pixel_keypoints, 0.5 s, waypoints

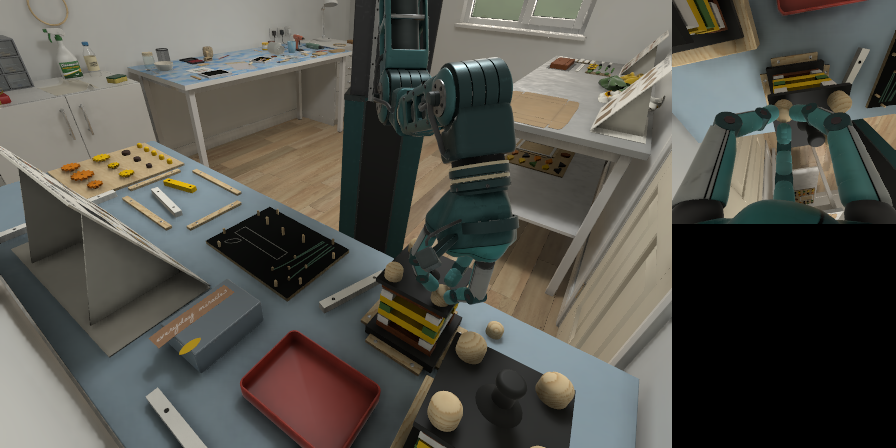R 148 82 469, -4 74 68, -26 -66 70, 15, tips 0 -16 153, 14 8 153, -14 8 153. Base. Camera 501, 3 -81 -58

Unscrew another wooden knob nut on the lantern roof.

R634500518613608521599583510t500500500i500500499m500500500 B500500500
